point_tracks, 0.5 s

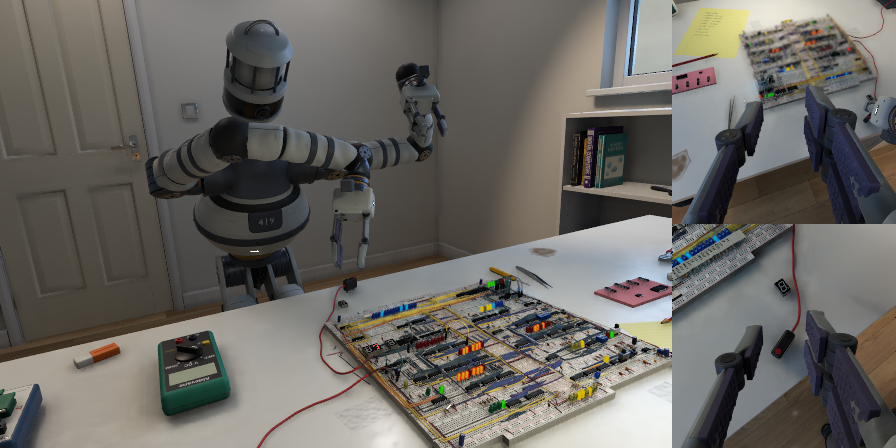R 26 67 854, -9 92 -38, -97 0 24, 36. L 217 -212 956, 12 75 -66, -99 9 -8, 35. Camera 339, -6 -97 -24
0: (352.7, 202.7, 0.900)
1: (361.8, 256.8, 0.847)
2: (334.7, 256.3, 0.860)
10: (418.4, 99.2, 1.034)
11: (419.8, 129.6, 0.953)
12: (443.6, 128.0, 0.958)

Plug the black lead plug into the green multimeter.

0: (353.4, 210.2, 0.901)
1: (363.2, 265.0, 0.849)
2: (334.0, 264.2, 0.865)
10: (418.4, 99.2, 1.034)
11: (419.7, 129.6, 0.953)
12: (443.5, 128.0, 0.958)
